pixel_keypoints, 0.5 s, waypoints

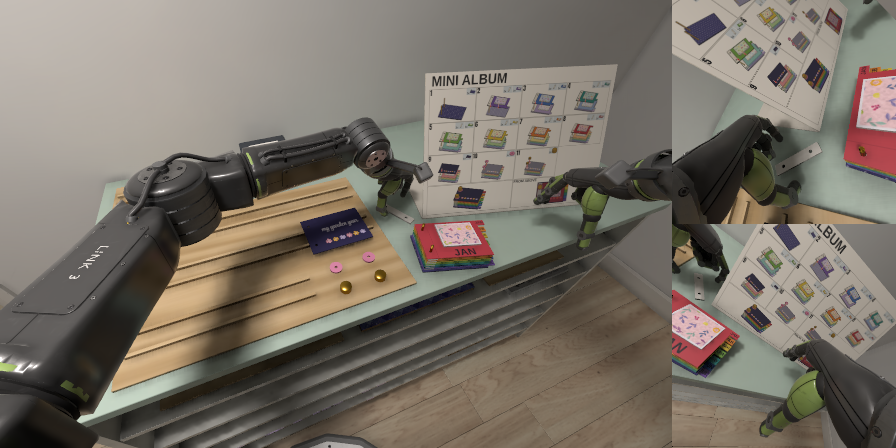R 412 -9 535, 1 70 72, -9 -71 69, 96, tips 15 -12 123, 23 104 125, 6 106 126, -10 40 66, -22 39 59. L 133 -48 670, 4 70 71, -64 56 -53, 43, tips 15 -7 119, 15 -87 120, 6 -44 74, -10 -40 66, -21 -39 59. Base. Head 6 46. Camera 1276, 0 -70 -72

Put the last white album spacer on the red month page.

R765409500t500500501i500502500m500500500r500500500l500500500 L564402500552477508563462492t501486488i501515487m500500500r500500499l501500499 B500500500
